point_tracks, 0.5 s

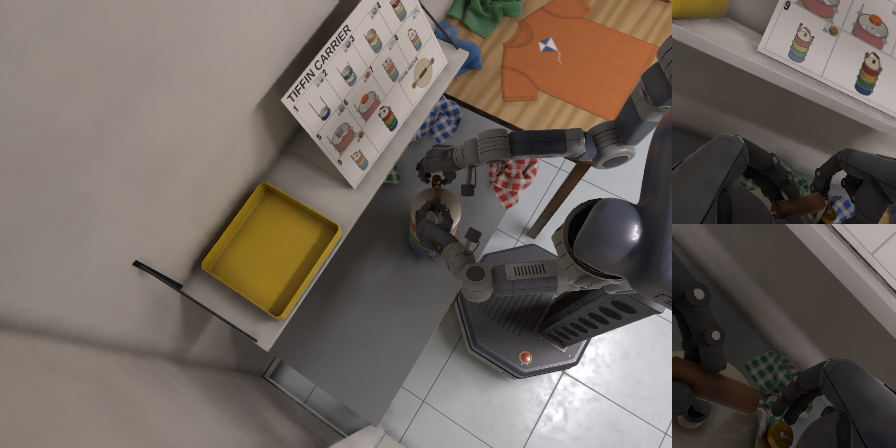R 264 -118 1324, 13 34 93, -94 -27 23, 29, tips 14 25 124, 24 68 125, 7 69 125, -10 40 65, -21 39 59. L 251 -41 1247, 27 -66 70, 96 18 -20, 10, tips 15 -34 124, 24 -60 125, 5 -59 125, -10 -43 56, -22 -42 51. Base. Camera 1484, -13 -34 -93
0: (437.9, 157.4, 1.212)
1: (444.3, 180.7, 1.318)
2: (426.0, 176.1, 1.330)
3: (0.014, 0.025, 0.124)
4: (0.024, 0.068, 0.125)
5: (0.007, 0.069, 0.125)
6: (-0.010, 0.040, 0.065)
7: (-0.021, 0.039, 0.059)
10: (429.6, 239.4, 1.163)
11: (442.4, 207.5, 1.244)
12: (430.2, 205.4, 1.250)
13: (0.015, -0.034, 0.124)
14: (0.024, -0.060, 0.125)
15: (0.005, -0.059, 0.125)
16: (-0.010, -0.043, 0.056)
17: (-0.022, -0.042, 0.051)
base: (0.000, 0.000, 0.000)

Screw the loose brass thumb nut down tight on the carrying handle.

0: (438.0, 156.9, 1.212)
1: (444.1, 175.2, 1.323)
2: (426.2, 180.5, 1.325)
5: (0.006, 0.069, 0.125)
6: (-0.010, 0.040, 0.066)
7: (-0.021, 0.039, 0.060)
10: (429.7, 239.2, 1.162)
11: (440.4, 207.1, 1.245)
12: (432.3, 205.7, 1.249)
13: (0.018, -0.052, 0.117)
14: (0.022, -0.053, 0.123)
15: (0.005, -0.046, 0.118)
16: (-0.010, -0.043, 0.055)
17: (-0.021, -0.041, 0.052)
